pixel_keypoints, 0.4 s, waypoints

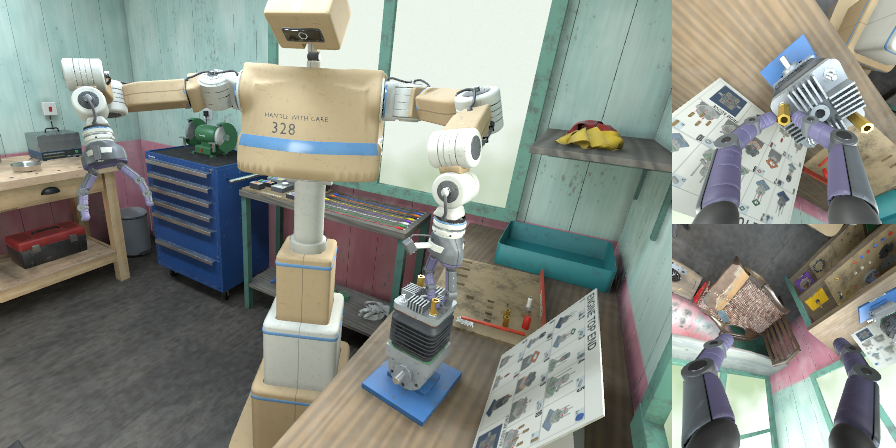R -492 -38 871, 25 97 1, 95 -25 18, 120, tips 0 -68 146, 0 68 147. L 204 154 786, -6 93 36, -25 -37 90, 17, tips 0 17 146, 0 -17 146. Base. Camera 1519, 6 -93 -36

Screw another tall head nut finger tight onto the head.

R269397500t500500500i500500500 L608531501596607491601615511t500489498i500513496 B500500500
